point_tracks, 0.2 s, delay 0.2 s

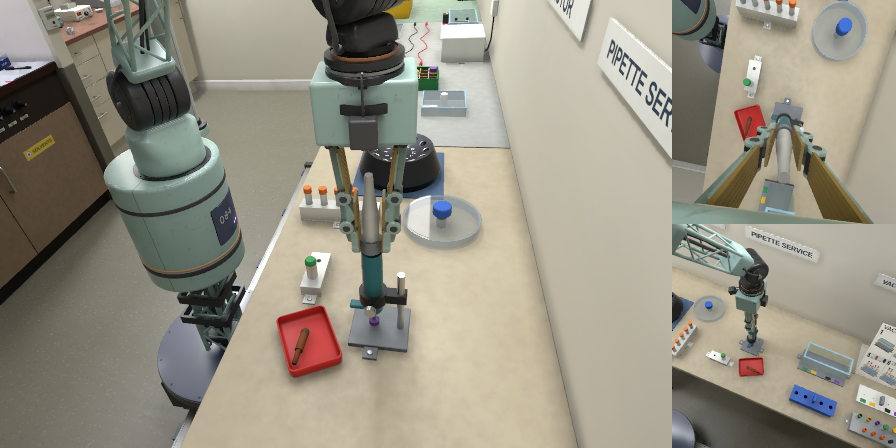R 51 14 646, 8 79 61, 99 1 -13, 30. Base. Camera 622, -8 -79 -61
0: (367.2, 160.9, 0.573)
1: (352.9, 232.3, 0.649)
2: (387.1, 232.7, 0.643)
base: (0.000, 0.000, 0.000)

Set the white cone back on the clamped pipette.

0: (367.1, 162.7, 0.573)
1: (364.8, 231.2, 0.652)
2: (375.2, 236.7, 0.640)
